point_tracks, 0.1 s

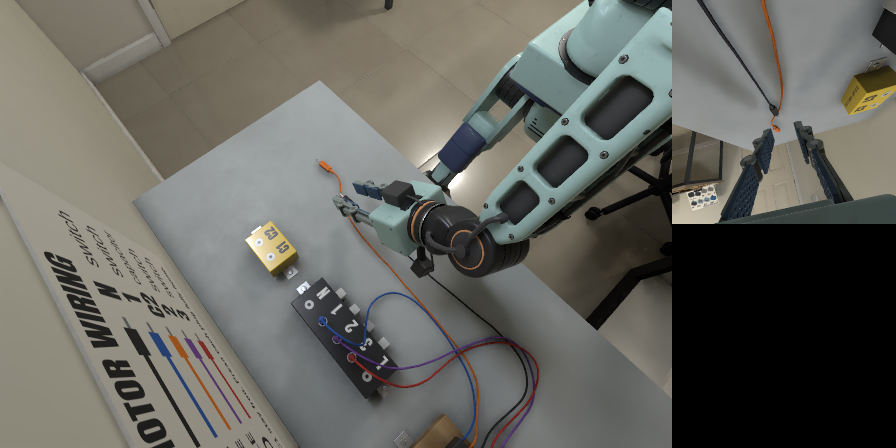R 31 -50 619, -50 -26 82, -76 59 -27, 38. Camera 620, -2 -39 -92
0: (394.7, 210.7, 0.520)
1: (363.7, 186.6, 0.627)
2: (340.1, 204.6, 0.612)

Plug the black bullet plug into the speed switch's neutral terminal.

0: (398.0, 213.6, 0.539)
1: (364.7, 184.9, 0.640)
2: (342.4, 203.8, 0.625)
